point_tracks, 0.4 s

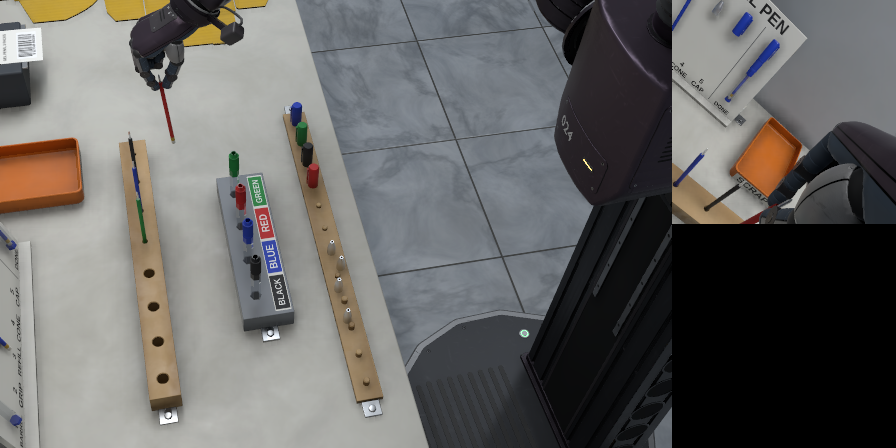R -234 -190 1288, -6 60 80, -97 13 -18, 0, tips 13 32 105, 14 47 106, 5 37 59, -8 34 52, -18 34 47. Base. Camera 1146, 6 -60 -80
0: (152.1, 11.2, 1.193)
1: (167.4, 79.9, 1.290)
2: (152.3, 81.5, 1.287)
3: (0.013, 0.032, 0.105)
4: (0.014, 0.047, 0.106)
5: (0.005, 0.037, 0.059)
6: (-0.008, 0.034, 0.052)
7: (-0.018, 0.034, 0.047)
base: (0.000, 0.000, 0.000)

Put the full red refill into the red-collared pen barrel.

0: (192.1, 29.8, 1.124)
1: (205.6, 101.0, 1.222)
2: (189.8, 102.8, 1.218)
3: (0.014, 0.037, 0.103)
4: (0.014, 0.042, 0.104)
6: (-0.008, 0.035, 0.052)
7: (-0.017, 0.033, 0.048)
